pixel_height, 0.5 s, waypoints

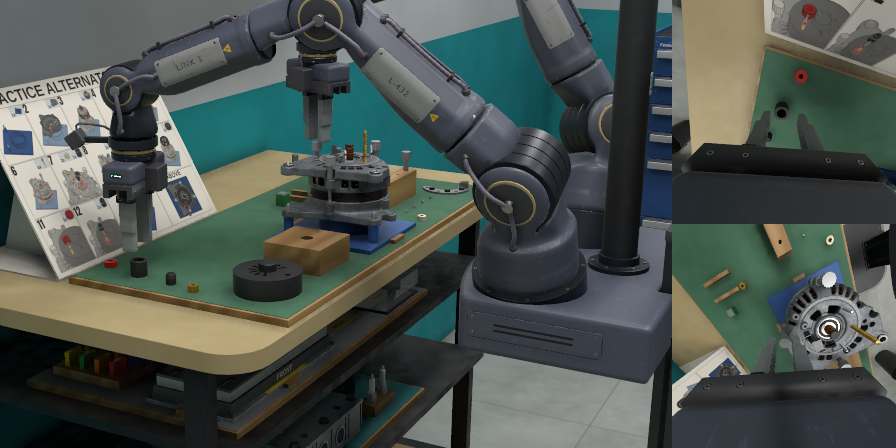R -28 380 1835, 0 100 1, 66 0 -75, 22. L -286 480 1559, 0 100 0, 28 0 96, 38. Base. Camera 547, 0 28 96, 100 -1 0

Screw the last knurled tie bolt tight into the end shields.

R355123170499410500508 L137237067 B500500500
